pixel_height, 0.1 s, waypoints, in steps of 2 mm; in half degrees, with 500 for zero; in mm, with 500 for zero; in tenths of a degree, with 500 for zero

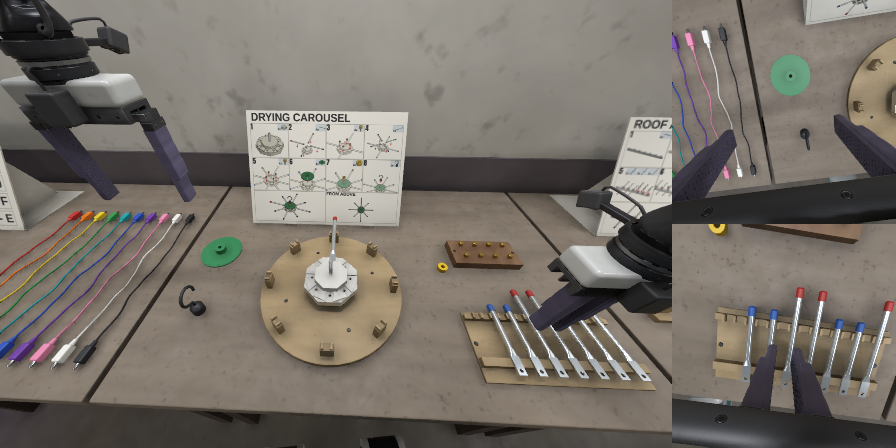R 359 378 164, -1 100 0, 100 1 -4, 19. L -321 220 316, 0 100 0, 100 0 -4, 128. Base. Camera 1228, 0 68 73, 100 0 0

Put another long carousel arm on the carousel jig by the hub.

R547330412500500500500 L146190504500500500500 B500500500
